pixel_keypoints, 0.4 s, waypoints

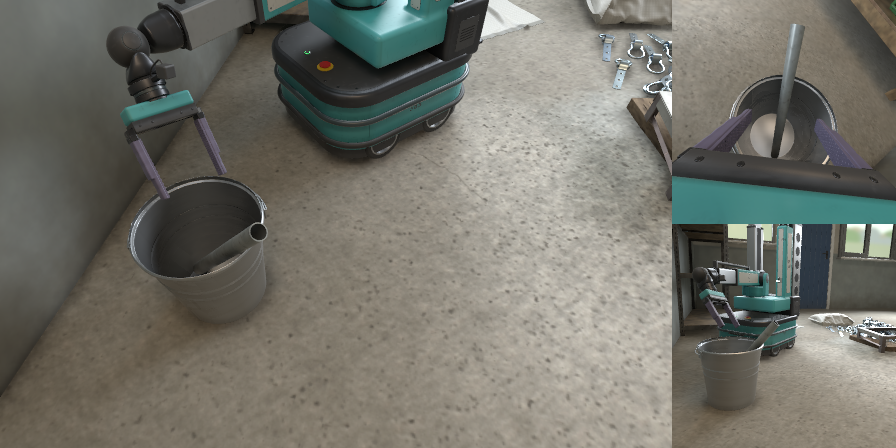R -288 -87 852, 36 90 25, -71 44 -56, 117. Camera 927, -3 -64 -77

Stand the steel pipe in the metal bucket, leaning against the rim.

R320266468373352476301372460
